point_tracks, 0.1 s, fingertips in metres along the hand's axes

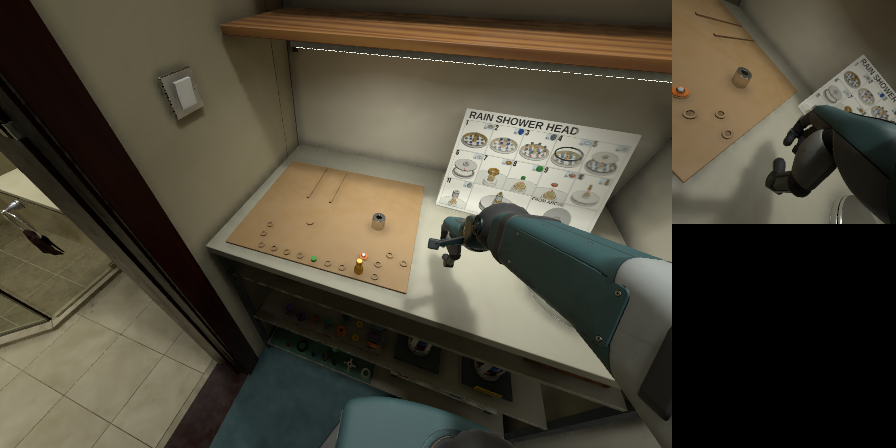R 255 70 617, 1 70 71, 17 -70 69, 13, tips 17 27 106, 18 66 107, 6 44 74. Base. Camera 581, 0 -70 -72
0: (460.1, 215.8, 0.531)
1: (444.0, 258.1, 0.605)
2: (442.4, 247.2, 0.628)
3 thumb: (0.017, 0.027, 0.106)
4 index: (0.018, 0.066, 0.107)
5 middle: (0.006, 0.044, 0.074)
base: (0.000, 0.000, 0.000)

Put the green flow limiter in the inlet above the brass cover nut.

0: (430.8, 214.2, 0.541)
1: (418.8, 255.6, 0.616)
2: (416.4, 245.0, 0.638)
3 thumb: (0.017, 0.027, 0.107)
4 index: (0.017, 0.067, 0.107)
5 middle: (0.006, 0.044, 0.075)
